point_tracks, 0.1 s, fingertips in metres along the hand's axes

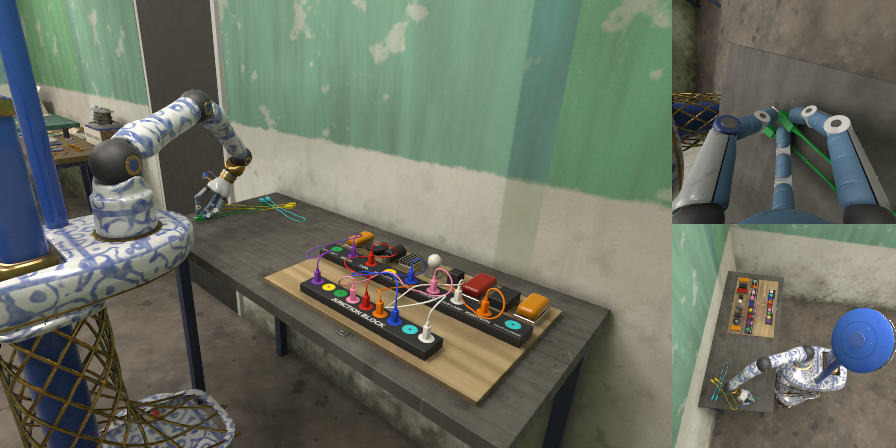R -486 -39 1561, -57 82 0, 67 46 58, 16, tips 0 -17 147, 14 7 146, -14 7 146. Base. Camera 558, 1 -93 -37
0: (220.4, 185.3, 1.561)
1: (197.4, 210.0, 1.550)
2: (205.9, 214.8, 1.571)
3 thumb: (0.000, -0.017, 0.147)
4 index: (0.014, 0.007, 0.146)
5 middle: (-0.014, 0.007, 0.146)
base: (0.000, 0.000, 0.000)

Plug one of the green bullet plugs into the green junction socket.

0: (219.8, 186.7, 1.562)
1: (197.7, 211.9, 1.551)
2: (204.7, 215.8, 1.569)
3 thumb: (0.000, -0.012, 0.147)
4 index: (0.012, 0.006, 0.146)
5 middle: (-0.012, 0.007, 0.146)
